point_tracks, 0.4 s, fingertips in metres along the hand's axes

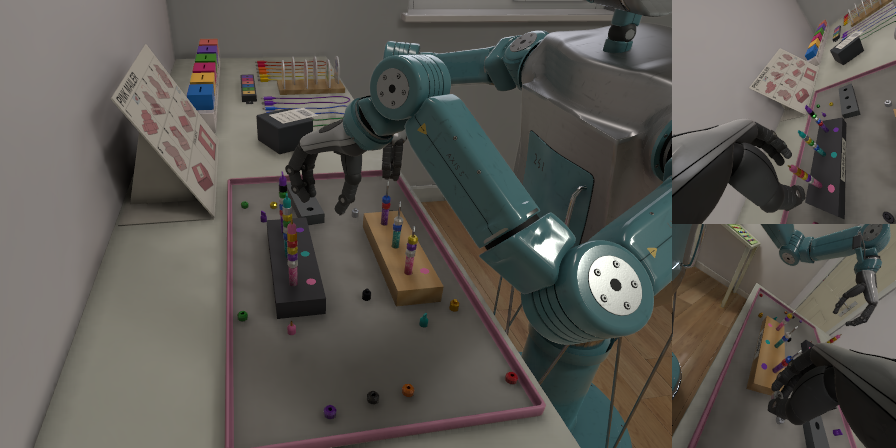R 114 -107 990, -3 85 53, -25 51 -82, 9, tips 15 34 124, 24 57 126, 6 58 125. L -17 -37 696, -10 82 57, 83 38 -41, 40, tips 15 -19 124, 23 -75 125, 7 -74 125. Base. Camera 547, 3 -84 -54
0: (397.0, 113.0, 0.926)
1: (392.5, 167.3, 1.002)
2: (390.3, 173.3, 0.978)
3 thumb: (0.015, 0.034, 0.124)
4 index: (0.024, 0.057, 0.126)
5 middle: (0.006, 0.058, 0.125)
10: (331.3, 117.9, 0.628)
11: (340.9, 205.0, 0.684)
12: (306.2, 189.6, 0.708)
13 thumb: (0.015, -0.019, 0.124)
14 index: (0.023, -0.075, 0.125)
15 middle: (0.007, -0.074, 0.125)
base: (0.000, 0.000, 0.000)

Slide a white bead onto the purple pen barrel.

0: (393.4, 98.1, 0.840)
1: (389.0, 159.7, 0.912)
2: (386.4, 164.0, 0.896)
3 thumb: (0.015, 0.042, 0.122)
4 index: (0.023, 0.053, 0.124)
5 middle: (0.006, 0.053, 0.123)
10: (267.2, 155.5, 0.623)
11: (278.1, 238.4, 0.684)
12: (242.4, 221.9, 0.701)
